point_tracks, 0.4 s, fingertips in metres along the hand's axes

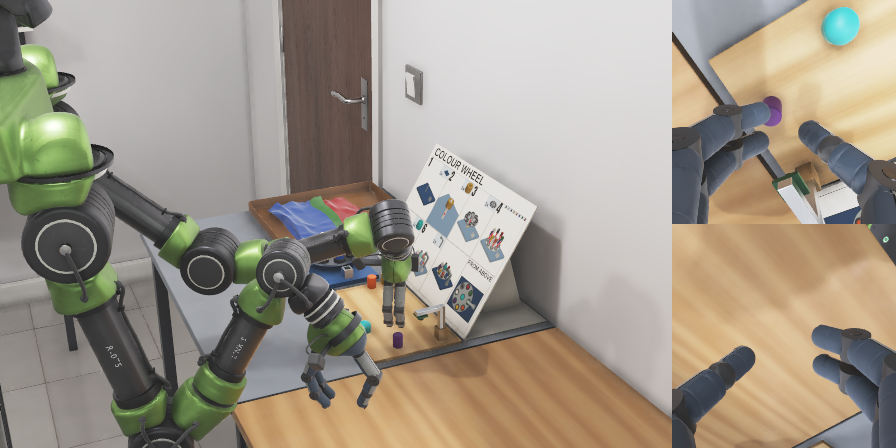R 13 268 1453, 10 89 43, -94 -5 33, 40, tips 0 -29 145, 12 27 146, -12 28 147. L 118 178 1826, 2 91 41, 20 -41 89, 20, tips 0 19 146, 12 -18 147, -12 -17 147. Base. Camera 972, -2 -92 -40
0: (335.3, 330.1, 1.401)
1: (361.6, 397.6, 1.443)
2: (325.3, 393.3, 1.463)
3 thumb: (0.000, -0.029, 0.145)
4 index: (0.012, 0.027, 0.146)
5 middle: (-0.012, 0.028, 0.147)
10: (396.0, 259.1, 1.776)
11: (397.0, 309.2, 1.843)
12: (394.2, 319.2, 1.808)
13 thumb: (0.000, 0.019, 0.146)
14 index: (0.012, -0.018, 0.147)
15 middle: (-0.012, -0.017, 0.147)
base: (0.000, 0.000, 0.000)

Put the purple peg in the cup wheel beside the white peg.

0: (335.2, 330.0, 1.401)
1: (361.5, 397.5, 1.443)
2: (325.2, 393.2, 1.463)
5 middle: (-0.012, 0.027, 0.147)
10: (398.2, 268.2, 1.773)
11: (399.1, 318.2, 1.839)
12: (396.6, 328.5, 1.803)
15 middle: (-0.012, -0.018, 0.147)
